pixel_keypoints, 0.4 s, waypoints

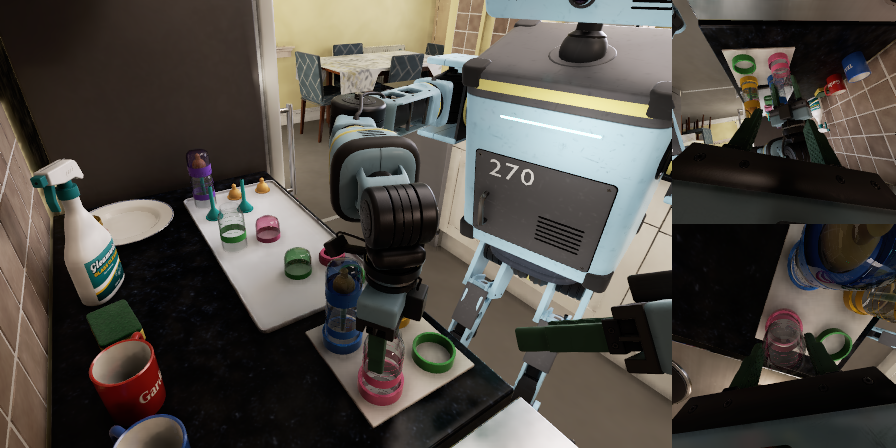R 67 169 539, 0 85 52, 41 -47 78, 56. L 202 105 370, -61 25 75, -78 -7 -62, 58. Base. Camera 516, 1 -86 -52

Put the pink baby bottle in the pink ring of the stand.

R553584506538713510554658501 L870655500691671500727657500
